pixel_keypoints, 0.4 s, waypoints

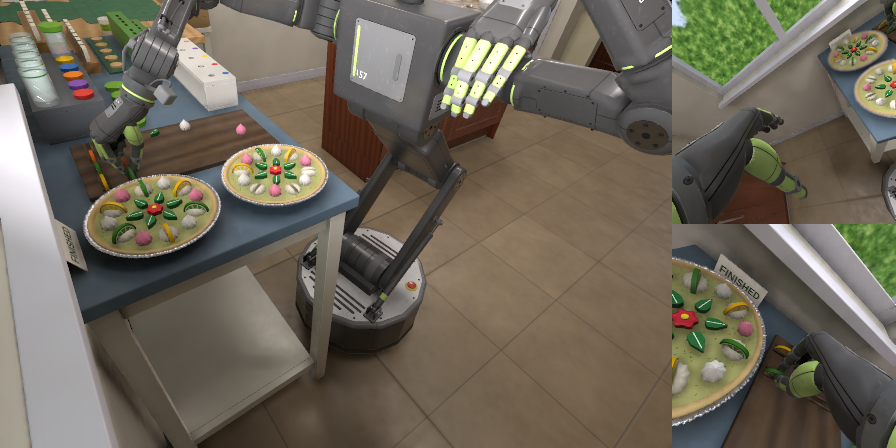R -418 -114 729, -8 73 68, -81 35 -47, 0, tips 15 38 124, 16 55 125, 7 44 73, -10 40 64, -21 39 58. L 193 -188 514, -8 73 68, 69 -45 57, 96, tips 15 12 123, 21 -106 124, 4 -106 125, -13 -107 122, -28 -104 102. Base. Camera 1339, 8 -73 -68

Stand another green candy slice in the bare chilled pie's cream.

R269313477t501511496i502488496m500500496r500500496l501500496
